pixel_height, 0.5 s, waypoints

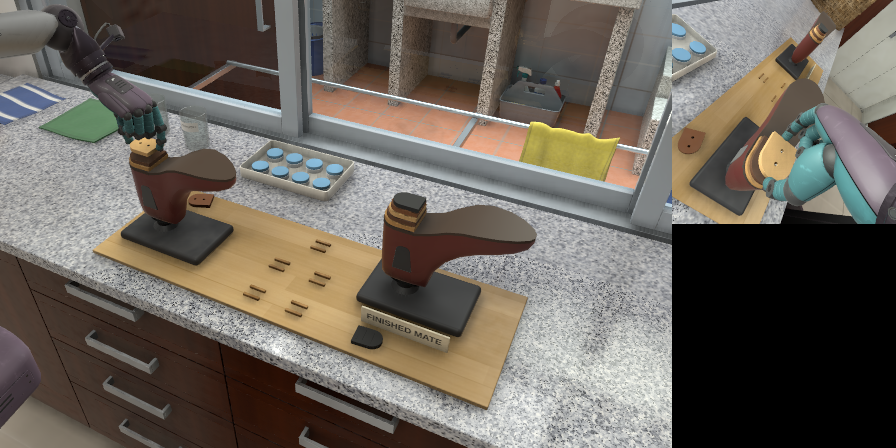R -366 562 988, 0 100 -1, 93 0 -37, 35, tips 16 12 124, 15 81 125, 6 43 69, -10 41 61, -22 40 55. Base. Camera 785, 0 61 79, 100 0 0

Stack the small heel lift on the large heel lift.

R144147209500500500485t499504500i500496500m500500500r500500500l500500500 B500500500
